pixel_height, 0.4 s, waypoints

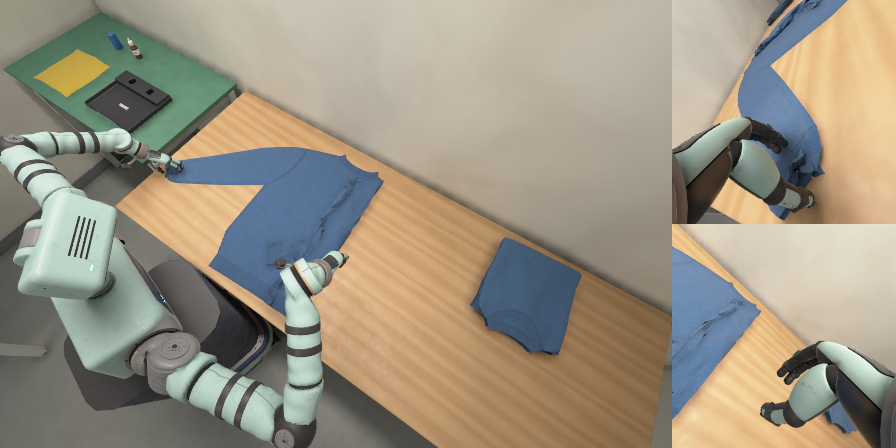R -5 766 232, 0 100 0, 69 0 72, 36, tips 12 15 104, 17 64 105, 3 63 105. L -675 1035 733, 1 100 0, -100 1 -10, 60, tips 13 -3 105, 18 -75 105, 3 -76 105. Base. Camera 1048, 1 90 43, 100 -1 0

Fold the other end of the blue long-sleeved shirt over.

R330268282500500500501i500500499 L171170011500500501488t500494500i500507500m500507501 B500500500
